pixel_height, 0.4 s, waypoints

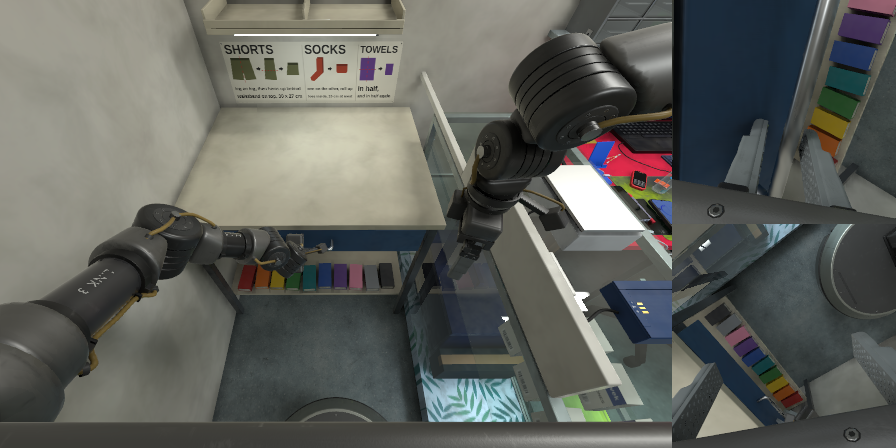R 222 422 284, 0 100 -1, -36 -1 -93, 108. L -121 782 515, 0 76 66, 0 66 -76, 28. Base. Head 0 52. Camera 831, 0 78 62, 100 0 0

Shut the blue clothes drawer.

R458245409 L296250089 B500500500
